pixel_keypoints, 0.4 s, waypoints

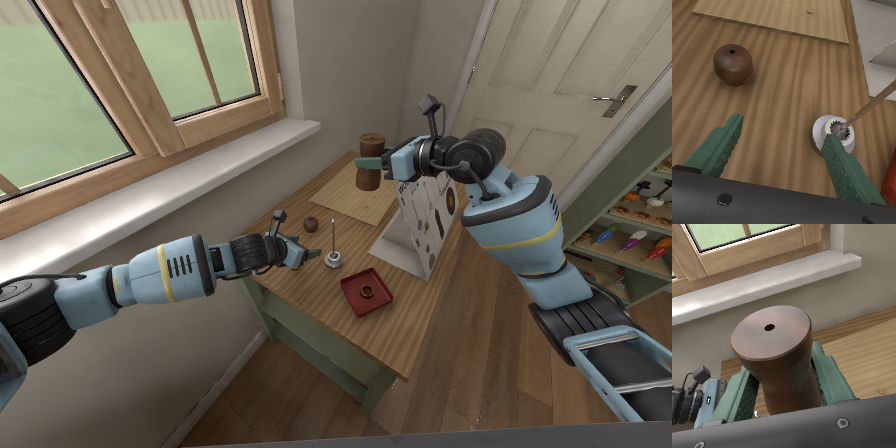R 71 -146 494, -70 -19 69, 67 -52 54, 46. L -88 64 656, 45 1 89, 82 40 -42, 76. Base. Camera 566, 0 -72 -69

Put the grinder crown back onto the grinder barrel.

R540454575487460552501442544 L451498629482501631456490607 B500500500
